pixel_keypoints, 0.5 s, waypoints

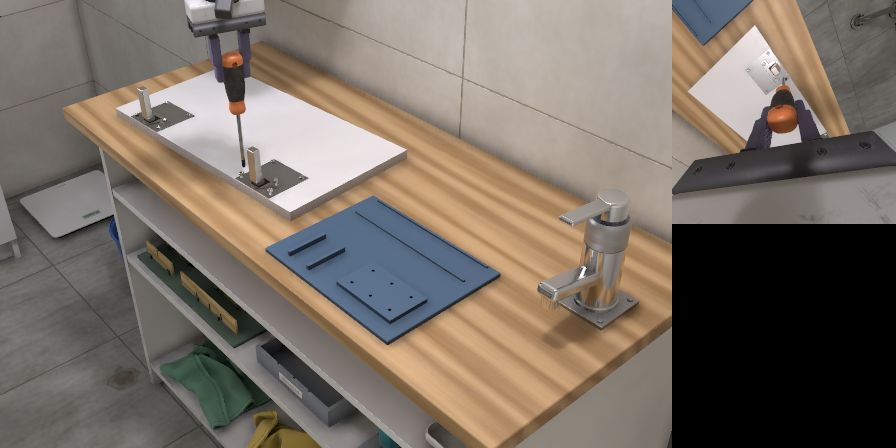R -162 -240 1340, 4 82 57, -93 23 -27, 31. Camera 778, -4 -82 -57

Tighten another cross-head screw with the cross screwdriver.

R387167501405270505385283498
